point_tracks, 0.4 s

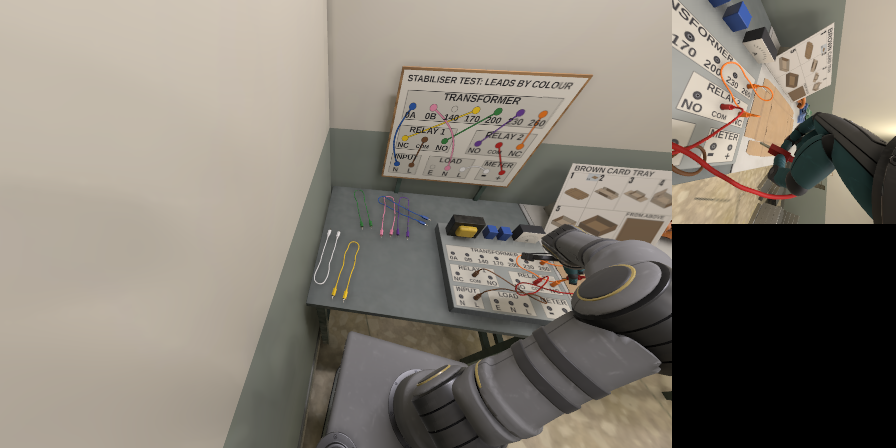R 644 150 598, 38 87 32, 77 -49 41, 1, tips 15 29 90, 15 48 91, 5 37 53. Base. Camera 765, 0 -64 -77
0: (574.1, 241.3, 0.560)
1: (574.9, 281.5, 0.594)
2: (577.4, 276.8, 0.602)
3: (0.015, 0.029, 0.090)
4: (0.015, 0.048, 0.091)
5: (0.005, 0.037, 0.053)
base: (0.000, 0.000, 0.000)

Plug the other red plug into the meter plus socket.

0: (588.8, 256.2, 0.608)
1: (600.2, 299.1, 0.608)
2: (604.5, 296.0, 0.613)
3: (0.017, 0.040, 0.085)
4: (0.018, 0.036, 0.084)
